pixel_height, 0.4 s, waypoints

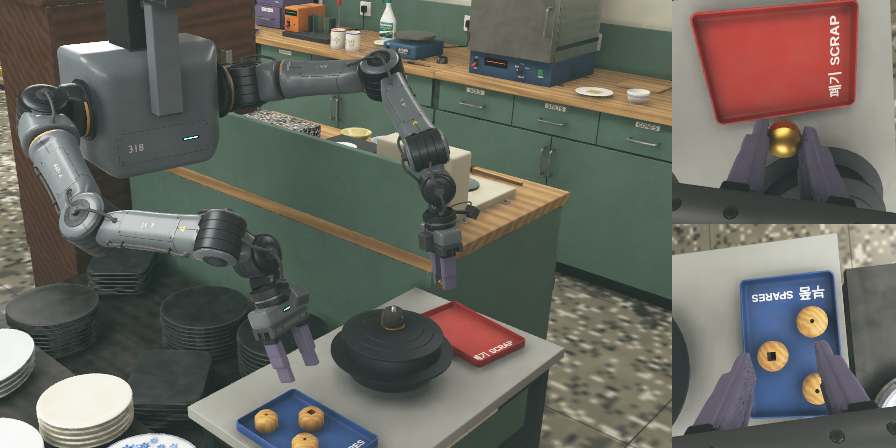R -55 779 1219, 35 90 -24, -61 2 -79, 55. L 241 777 1558, 13 99 -9, 36 -13 -92, 29. Base. Camera 921, 1 39 92, 100 -1 0

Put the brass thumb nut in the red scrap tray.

R295368142498502503500 L448309061512539509494 B500500500
